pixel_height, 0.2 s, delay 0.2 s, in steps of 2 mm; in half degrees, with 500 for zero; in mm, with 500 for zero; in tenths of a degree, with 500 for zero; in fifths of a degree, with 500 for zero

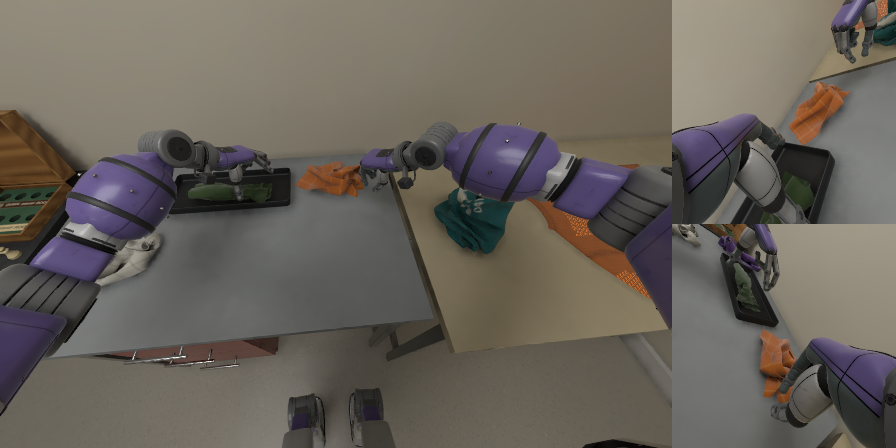R 97 449 449, -1 99 14, -76 -9 64, 7, tips 15 31 124, 15 62 125, 6 44 75, -10 40 66. L -225 439 451, 8 99 11, -57 14 -81, 96, tips 15 12 123, 23 -104 125, 6 -106 125, -10 -40 66. Base. Head -5 55. Camera 1342, 0 82 57, 100 0 0

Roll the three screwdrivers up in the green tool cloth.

R370184446500500500501t499500500i500500500m500500500r500500499 L258179451499492500486t500486501i500509500m500511500r500500500
